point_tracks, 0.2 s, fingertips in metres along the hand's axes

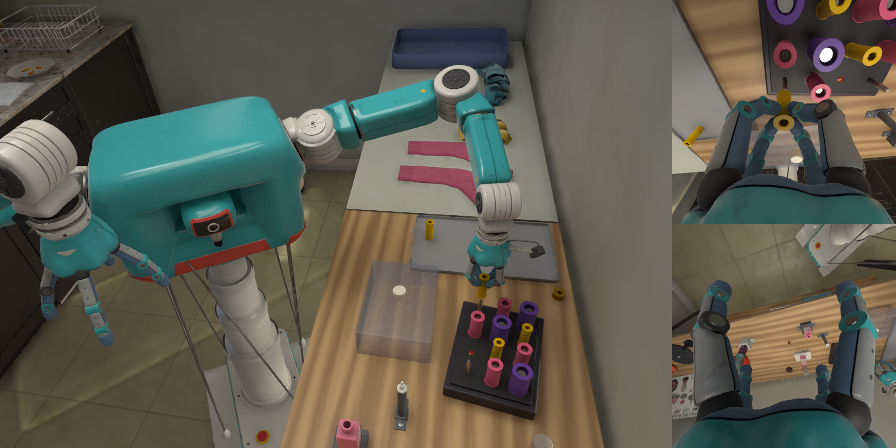R -305 95 663, 8 75 66, 95 -27 19, 126, tips 0 -73 123, 72 0 123, 0 72 123, -72 0 123. L 314 118 1054, 8 74 66, 42 58 -70, 14, tips 0 13 122, 14 0 122, 0 -14 122, -14 0 122. Base. Camera 969, -8 -75 -66
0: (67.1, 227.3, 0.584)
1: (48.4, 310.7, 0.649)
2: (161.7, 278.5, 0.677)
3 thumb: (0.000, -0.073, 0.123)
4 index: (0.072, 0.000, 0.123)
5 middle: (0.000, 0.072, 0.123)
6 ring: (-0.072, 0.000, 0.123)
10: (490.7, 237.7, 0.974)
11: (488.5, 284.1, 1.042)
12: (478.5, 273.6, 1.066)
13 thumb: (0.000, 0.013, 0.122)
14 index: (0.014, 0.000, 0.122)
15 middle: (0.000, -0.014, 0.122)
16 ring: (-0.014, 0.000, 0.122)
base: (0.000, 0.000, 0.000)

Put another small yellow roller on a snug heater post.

0: (67.0, 227.5, 0.584)
1: (48.5, 310.8, 0.649)
2: (161.7, 278.6, 0.677)
10: (490.1, 241.8, 0.982)
11: (485.9, 285.4, 1.055)
12: (480.1, 279.2, 1.069)
13 thumb: (0.000, -0.016, 0.098)
14 index: (-0.026, 0.000, 0.084)
15 middle: (0.000, 0.025, 0.084)
16 ring: (0.026, 0.000, 0.084)
